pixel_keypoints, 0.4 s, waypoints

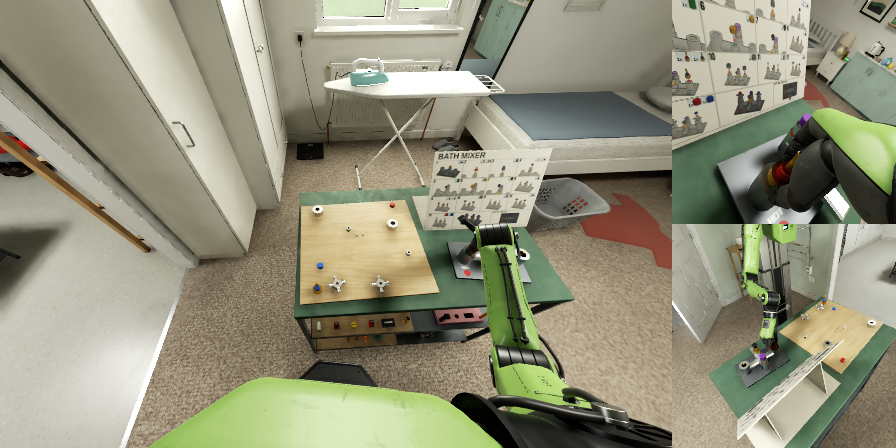R 459 81 750, -5 51 86, 88 -37 28, 16, tips 15 25 124, 15 68 126, 7 44 70, -10 42 62. Base. Camera 734, 0 -60 -80

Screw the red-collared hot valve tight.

R659509501632537503638532499t484504500i516496500m500500499r500500500 B500500500
